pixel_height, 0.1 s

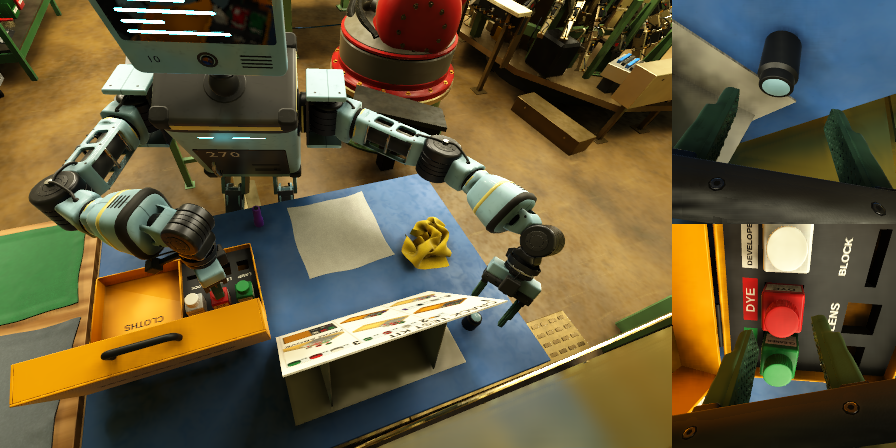R -237 696 342, -1 100 -3, -58 2 81, 44. L 404 728 309, -33 85 -41, 78 0 -63, 69. Base. Camera 812, 5 80 60, 100 -6 0

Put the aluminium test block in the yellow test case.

R212282116500493500500 L486310084 B500500500
